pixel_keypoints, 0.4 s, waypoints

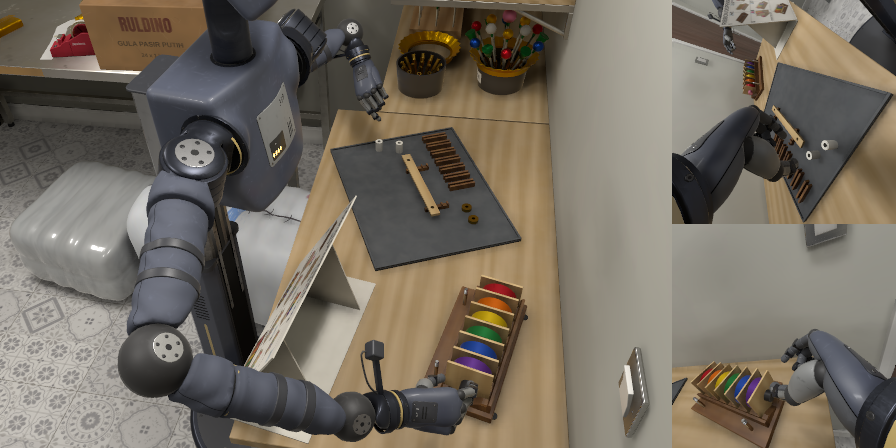R 202 270 1123, 44 -9 90, 90 12 -42, 22, tips 15 21 124, 15 73 125, 6 44 74, -10 40 66, -21 39 59. L 114 -307 1800, 51 65 57, 8 -69 71, 22, tips 16 -21 125, 15 -72 125, 7 -43 74, -10 -40 66, -21 -40 59. Base. Camera 1170, -4 -72 -69

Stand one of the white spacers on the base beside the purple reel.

R596770500607732499628739501t500499500i500500500m500500500r500500500l500500500 L520282505542329500540339504t500493498i501505499m500500499r500500500l500500500 B500500500
